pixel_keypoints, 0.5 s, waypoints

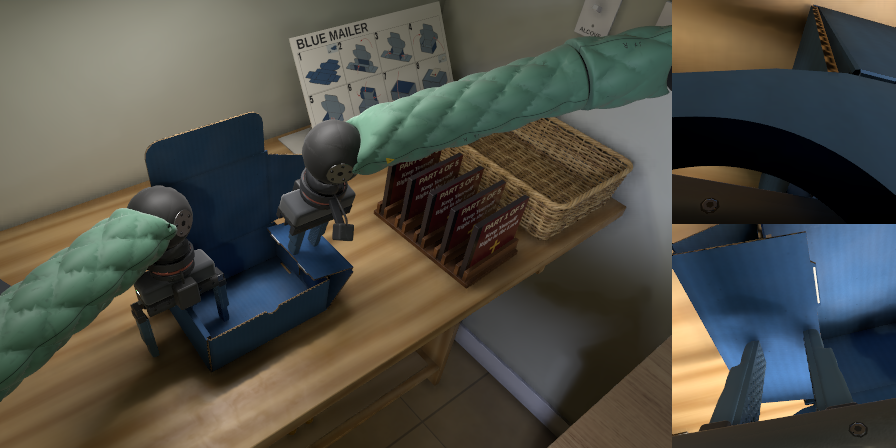R -52 30 929, -24 62 75, -79 33 -52, 30. L -232 166 884, 5 84 54, 79 -37 49, 110. Base. Camera 751, 7 -74 -67

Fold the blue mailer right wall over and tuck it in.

R509447546506511552456533504 L340572516393637512315694507 B500500501
